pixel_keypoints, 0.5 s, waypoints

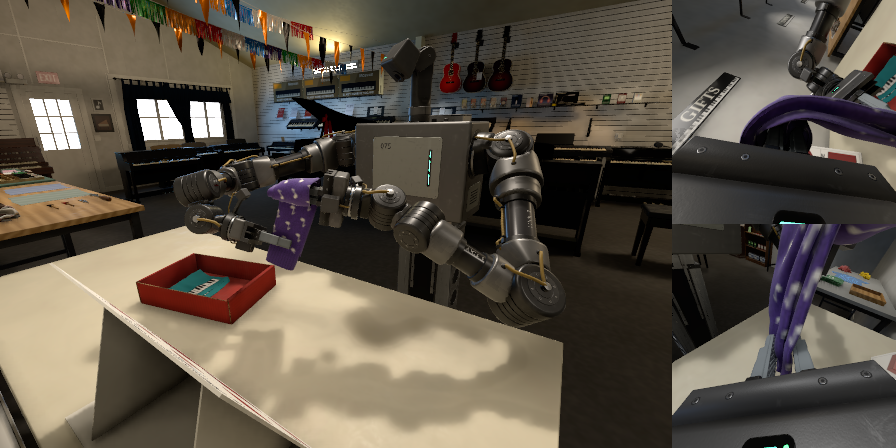R -116 47 744, 96 28 -7, -4 -11 -99, 21. L -98 -70 673, -98 -17 10, -12 91 40, 4. Base. Camera 1254, -2 -95 -30

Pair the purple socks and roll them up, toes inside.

R404507500451527486450527514 L508464500453456498454444502
